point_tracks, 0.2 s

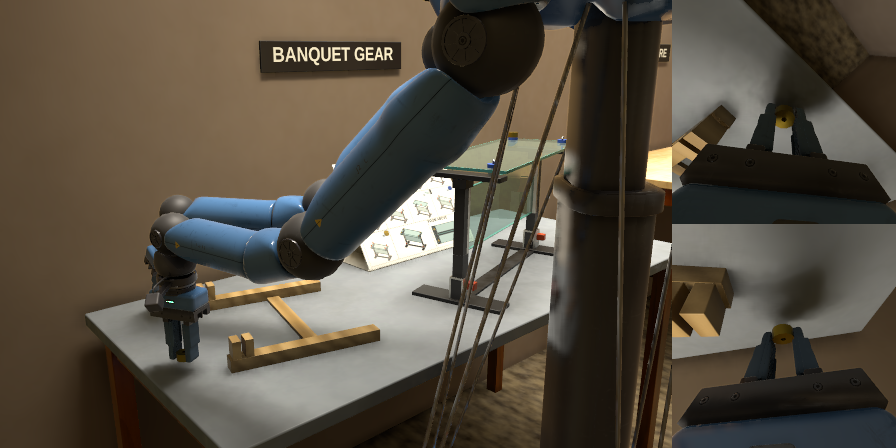R -392 145 1381, -30 75 59, -77 18 -61, 26. L -278 234 1104, 2 97 25, -93 -7 37, 25. Base. Camera 532, -2 -97 -25
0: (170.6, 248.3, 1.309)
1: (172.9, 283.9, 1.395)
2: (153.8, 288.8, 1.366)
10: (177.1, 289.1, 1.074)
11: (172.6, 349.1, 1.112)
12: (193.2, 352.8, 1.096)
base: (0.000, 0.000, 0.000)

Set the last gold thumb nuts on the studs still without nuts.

0: (182.7, 230.7, 1.334)
1: (177.9, 268.7, 1.409)
2: (170.0, 270.9, 1.395)
10: (177.9, 274.3, 1.073)
11: (178.9, 335.8, 1.106)
12: (188.4, 337.2, 1.100)
